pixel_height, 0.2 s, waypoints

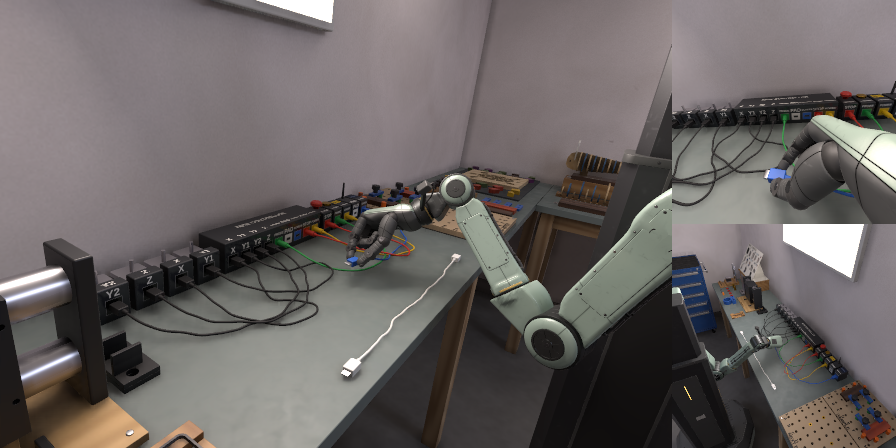R 83 364 839, -47 77 -43, -67 1 74, 5, tips 21 39 148, 21 72 150, 9 54 75, -13 52 67. Base. Camera 425, 3 33 94, 100 -9 0

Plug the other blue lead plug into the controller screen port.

R351250064500525500495t502516495i503484494m500499501r500500500 B500500500
